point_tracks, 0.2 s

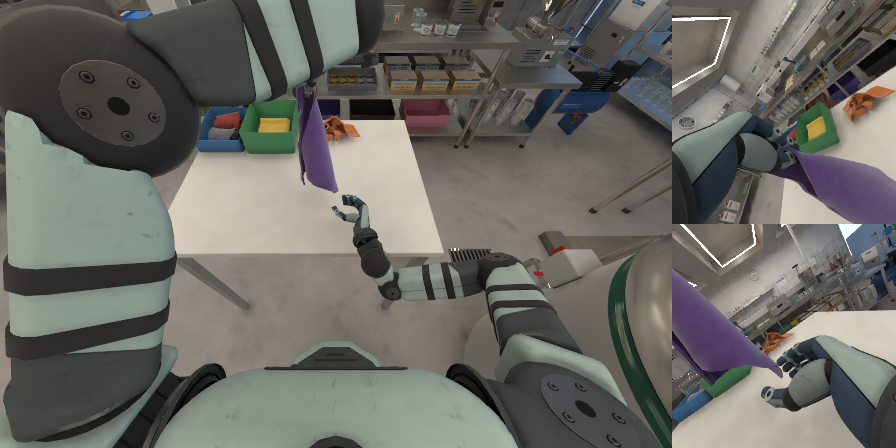R 13 -58 643, -79 -45 41, 60 -66 44, 34, tips 13 16 104, 17 62 105, 3 63 105, -10 62 103. L -63 -283 476, -13 31 94, 39 89 -23, 0, tips 10 -33 105, 19 -40 105, 1 -42 107, -10 -39 102. Base. Head 0 56. Camera 1408, 0 -56 -83
0: (376.0, 221.5, 0.594)
1: (334.0, 208.7, 0.631)
2: (345.2, 196.9, 0.654)
3: (0.013, 0.016, 0.104)
4: (0.017, 0.062, 0.105)
5: (0.003, 0.063, 0.105)
6: (-0.010, 0.062, 0.103)
10: (305.9, 25.5, 0.363)
11: (306.9, 93.3, 0.474)
12: (303.5, 86.2, 0.478)
13: (0.010, -0.033, 0.105)
14: (0.019, -0.040, 0.105)
15: (0.001, -0.042, 0.107)
16: (-0.010, -0.039, 0.102)
base: (0.000, 0.000, 0.000)
head: (0.000, 0.978)

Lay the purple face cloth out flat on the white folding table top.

0: (368.8, 224.2, 0.607)
1: (328.4, 208.4, 0.636)
2: (338.6, 198.0, 0.657)
3: (0.013, 0.019, 0.104)
4: (0.017, 0.060, 0.105)
5: (0.003, 0.062, 0.105)
10: (306.0, 25.5, 0.363)
11: (307.0, 93.3, 0.473)
12: (303.6, 86.2, 0.478)
13: (0.015, -0.052, 0.097)
14: (0.016, -0.032, 0.101)
15: (0.004, -0.033, 0.102)
